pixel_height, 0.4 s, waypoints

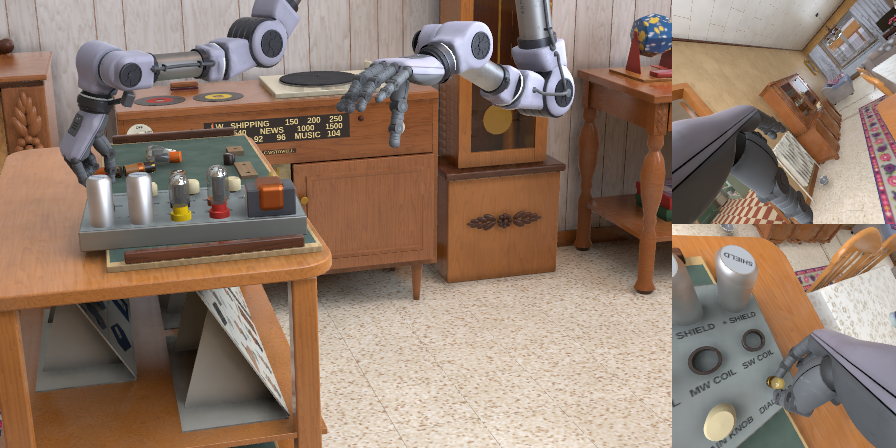R -442 492 1798, 27 91 32, -75 41 -52, 4, tips 13 34 124, 22 62 125, 5 44 66, -11 40 58, -27 39 53. L 46 323 1491, -41 80 -43, 62 59 51, 96, tips 15 12 123, 26 -105 124, 5 -106 125, -16 -106 122, -40 -102 103. Base. Camera 573, -1 31 95, 100 2 0

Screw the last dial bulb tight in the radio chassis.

R104182081500603500496t503510497i499492497m500501496r500501498l500501498 L371122250t500500500 B500500500
